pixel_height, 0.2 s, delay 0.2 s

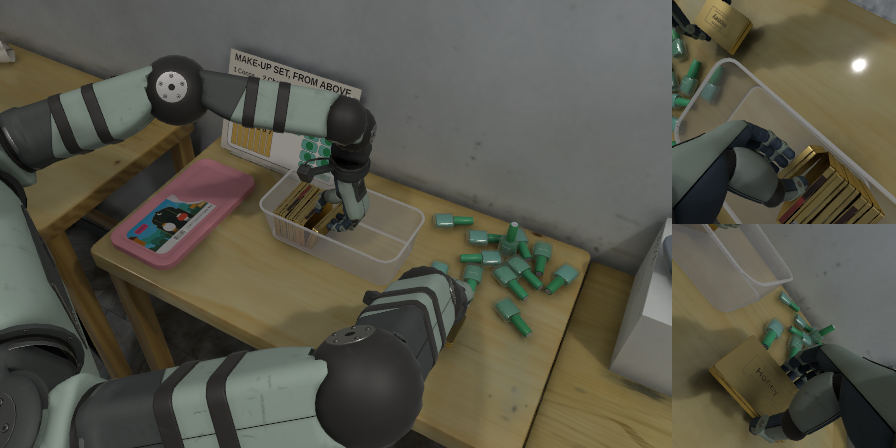R 155 755 538, 2 100 2, 49 -3 87, 55, tips 13 5 104, 18 72 105, 3 72 105, -11 72 102. L -22 723 734, -56 75 34, -65 -66 38, 23, tips 13 -22 104, 18 -57 105, 3 -57 106, -10 -57 102. Base. Camera 795, -1 71 70, 100 1 0

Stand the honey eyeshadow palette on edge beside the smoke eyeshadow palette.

R439304076498501501485t500523498i500487499m500493499r500496500 L320202099500500500501t500500500i500500500m500500500 B500500500
